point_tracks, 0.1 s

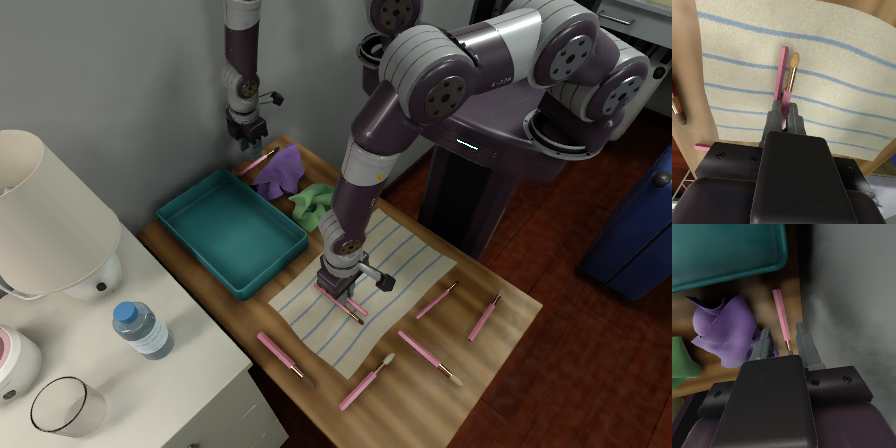R -223 -193 1053, -8 52 85, -73 -61 30, 34. L 16 143 830, 3 60 80, 68 -60 42, 10. Base. Camera 790, -2 -60 -80
0: (244.6, 114.6, 0.951)
1: (256.5, 154.7, 1.045)
2: (242.7, 143.2, 1.061)
10: (341.9, 262.5, 0.734)
11: (347.5, 287.7, 0.836)
12: (337.7, 297.6, 0.824)
base: (0.000, 0.000, 0.000)

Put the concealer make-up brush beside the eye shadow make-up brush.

0: (244.6, 115.4, 0.954)
1: (256.6, 155.4, 1.047)
2: (242.8, 144.0, 1.064)
10: (341.9, 262.8, 0.734)
11: (347.1, 288.4, 0.836)
12: (338.2, 297.4, 0.825)
